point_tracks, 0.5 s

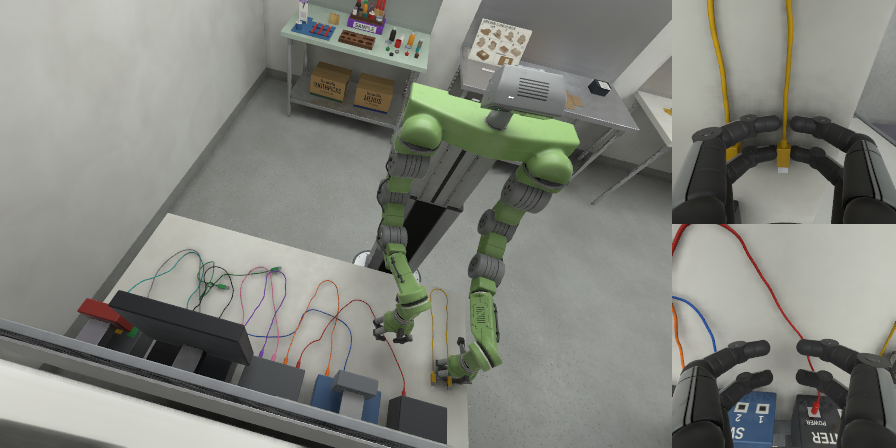R 179 382 1048, -17 66 73, 98 18 6, 25, tips 18 -21 131, 18 20 131, -18 20 131, -18 -20 131. L 394 533 1081, -15 62 77, 98 21 1, 8, tips 18 13 131, 18 -11 130, -18 -14 132, -18 14 131. Base. Camera 1124, 14 -57 -81
0: (398.6, 319.4, 0.960)
1: (381.0, 333.6, 1.046)
2: (393.8, 335.7, 1.049)
3: (0.018, -0.021, 0.131)
4: (0.018, 0.020, 0.131)
5: (-0.018, 0.020, 0.131)
6: (-0.018, -0.020, 0.131)
10: (462.6, 365.0, 0.989)
11: (450.6, 374.7, 1.081)
12: (442.8, 373.0, 1.081)
13: (0.018, 0.013, 0.131)
14: (0.018, -0.011, 0.130)
15: (-0.018, -0.014, 0.132)
16: (-0.018, 0.014, 0.131)
base: (0.000, 0.000, 0.000)

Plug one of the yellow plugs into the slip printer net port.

0: (398.6, 319.3, 0.960)
1: (381.0, 333.6, 1.046)
2: (393.9, 335.7, 1.049)
4: (0.018, 0.021, 0.130)
10: (462.5, 365.1, 0.989)
11: (449.5, 374.5, 1.082)
12: (443.8, 373.3, 1.082)
13: (0.018, 0.006, 0.130)
14: (0.018, -0.003, 0.131)
15: (-0.018, -0.014, 0.130)
16: (-0.018, 0.015, 0.130)
